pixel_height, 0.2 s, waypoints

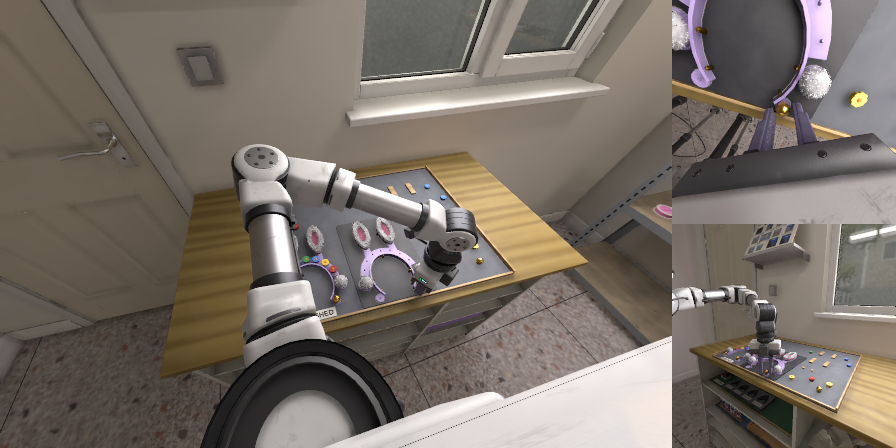R 222 564 281, 0 100 0, 68 0 74, 26. Base. Camera 598, 0 75 66, 100 0 0

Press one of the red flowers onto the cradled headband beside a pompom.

R420278057499499500500 B500500500
